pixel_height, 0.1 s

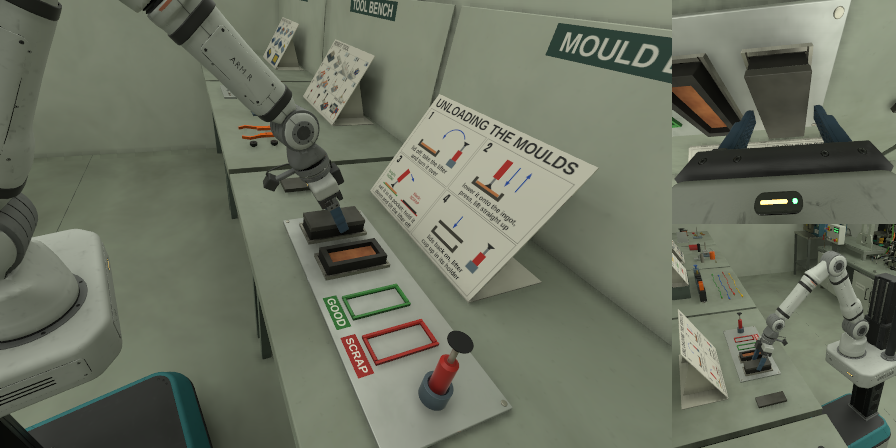R 35 402 603, 40 90 16, -36 0 93, 78. Base. Camera 452, 5 58 82, 100 -9 0

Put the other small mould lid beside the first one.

R334214050500500500474 B500500500
